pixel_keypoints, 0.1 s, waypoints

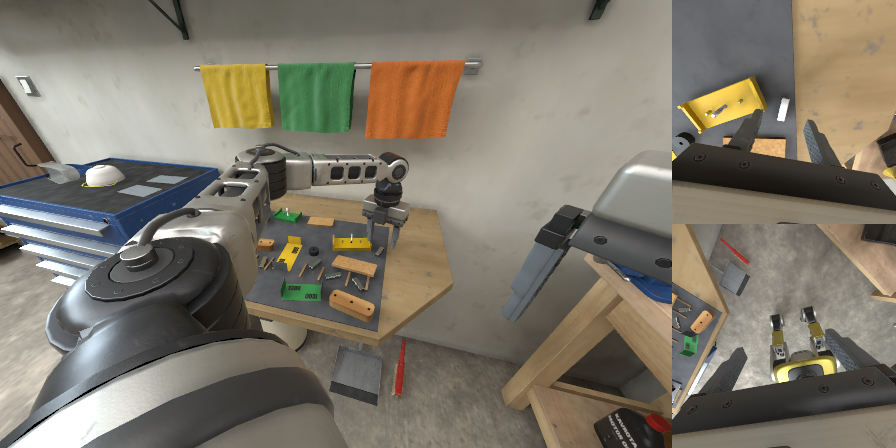R 181 91 138, 0 84 54, 56 44 -70, 110. L 129 45 634, 0 85 53, 85 29 -45, 58. Base. Head 56 32. Camera 433, 0 -84 -54

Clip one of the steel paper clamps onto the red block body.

R927455496 L549466498 B500500500 E499501
